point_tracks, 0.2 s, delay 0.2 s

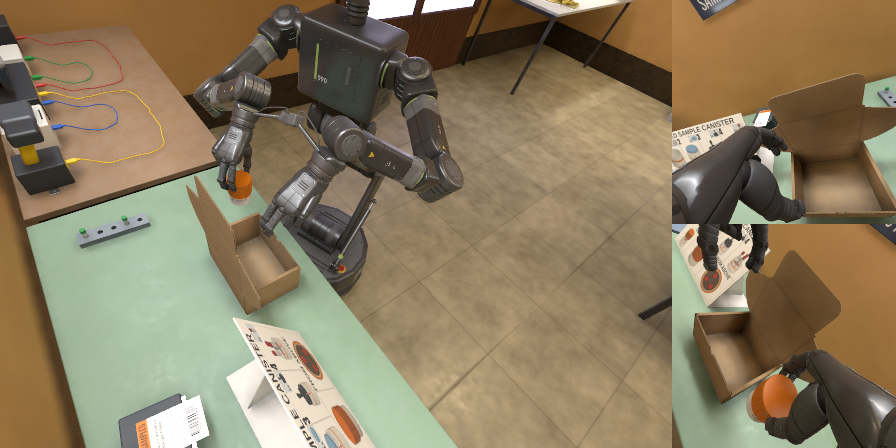R -255 -119 902, -14 64 75, -39 66 -64, 55, tips 15 11 125, 24 82 125, 6 82 125, -10 43 56, -22 42 51. L -120 -16 753, -34 50 80, 55 -58 60, 72, tips 15 -3 125, 23 -90 126, 6 -91 125, -10 -40 66, -22 -39 60. Base. Camera 1648, 14 -64 -76
0: (233.9, 139.7, 0.812)
1: (245.6, 169.4, 0.926)
2: (229.1, 186.0, 0.878)
3: (0.015, 0.011, 0.125)
4: (0.024, 0.082, 0.125)
5: (0.006, 0.082, 0.125)
6: (-0.010, 0.043, 0.056)
7: (-0.022, 0.042, 0.051)
10: (293.8, 183.5, 0.658)
11: (293.4, 204.2, 0.781)
12: (266.2, 228.3, 0.726)
13: (0.015, -0.003, 0.125)
14: (0.023, -0.090, 0.126)
15: (0.006, -0.091, 0.125)
16: (-0.010, -0.040, 0.066)
17: (-0.022, -0.039, 0.060)
base: (0.000, 0.000, 0.000)

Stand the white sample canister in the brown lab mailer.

0: (233.1, 139.0, 0.812)
1: (243.4, 170.4, 0.922)
2: (230.2, 183.6, 0.883)
3: (0.018, 0.048, 0.115)
4: (0.021, 0.061, 0.122)
5: (0.007, 0.063, 0.120)
7: (-0.021, 0.041, 0.051)
10: (292.7, 182.4, 0.658)
11: (292.5, 203.4, 0.782)
12: (265.3, 227.4, 0.726)
13: (0.015, -0.003, 0.124)
14: (0.023, -0.091, 0.126)
16: (-0.010, -0.040, 0.065)
17: (-0.021, -0.039, 0.060)
base: (0.002, 0.033, -0.037)
